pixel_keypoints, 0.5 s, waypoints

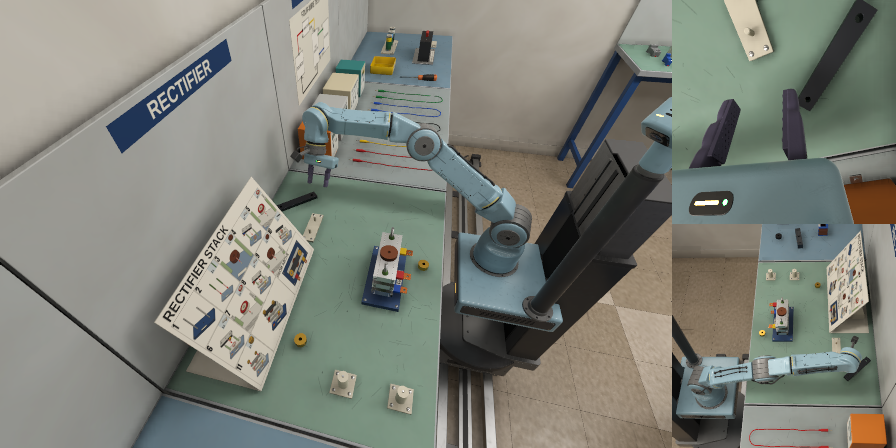R -80 -146 1098, -14 92 37, -92 -26 29, 46. Base. Camera 1684, -3 -69 -73

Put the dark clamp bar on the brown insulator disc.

R476389540465442535457427553 B500500500
